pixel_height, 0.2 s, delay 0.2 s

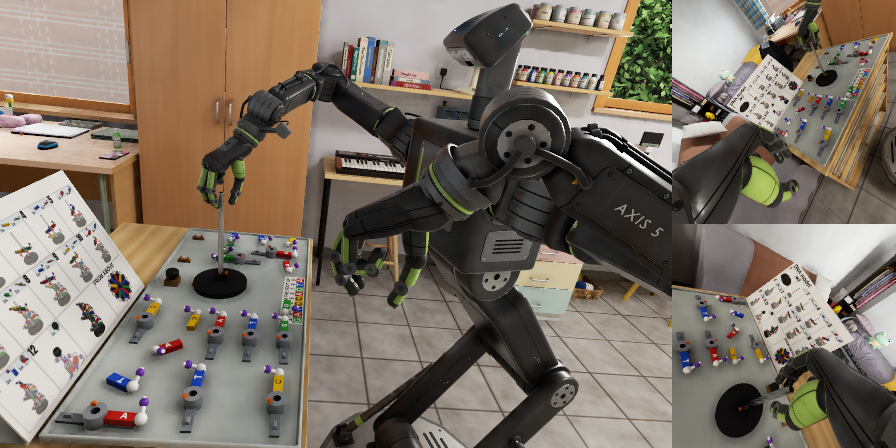R -211 324 880, 0 100 1, -77 0 -64, 23, tips 15 27 124, 24 65 125, 6 65 125, -10 40 65, -22 39 59. L 71 237 412, 0 100 0, 89 1 -46, 31, tips 15 -24 125, 24 -70 126, 6 -70 125, -10 -40 66, -21 -39 59. Base. Camera 547, 4 37 93, 99 -11 0

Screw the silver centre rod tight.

R222199223499430500501t500500500i500500500m500500500r500500501l500500500 L374287310t500500500i501500500m500499500r500500500l499500499 B500500500
